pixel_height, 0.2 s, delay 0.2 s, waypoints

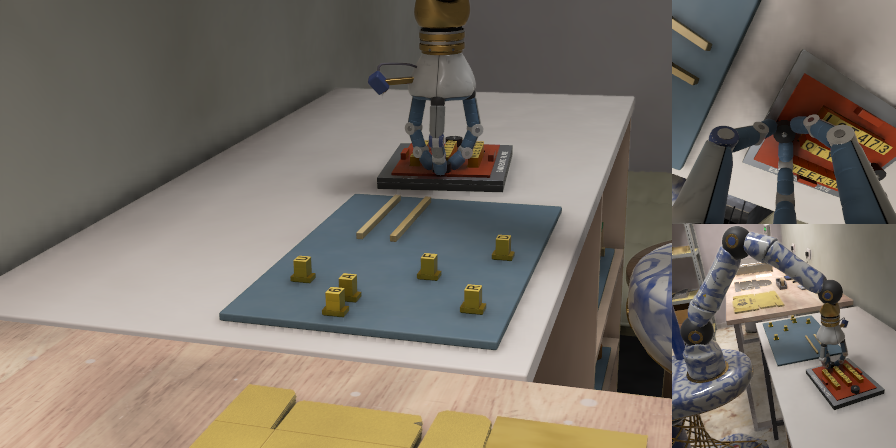R 132 361 1389, 0 100 0, 24 0 97, 20, tips 0 -18 146, 17 7 146, -13 10 146. Base. Camera 395, -1 31 95, 100 3 0

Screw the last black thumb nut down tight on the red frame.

R441160035500532500485t500517492i474493486m517483487 B500500500
